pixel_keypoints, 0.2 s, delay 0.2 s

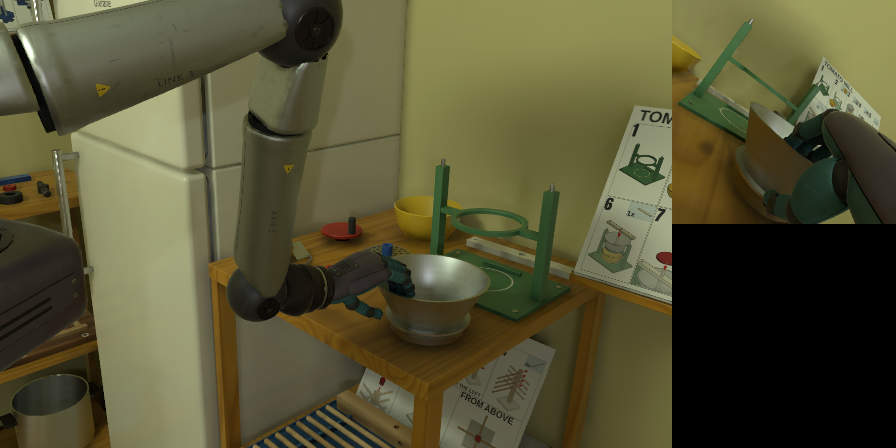R 75 115 954, 55 58 60, 63 -76 17, 30, tips 15 25 124, 21 69 125, 4 69 125, -12 70 122, -27 72 109. Base. Camera 483, 1 -94 -33

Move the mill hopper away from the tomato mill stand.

R505547500541625501555599499t500509500i500490500m500493500r500491500l500491500
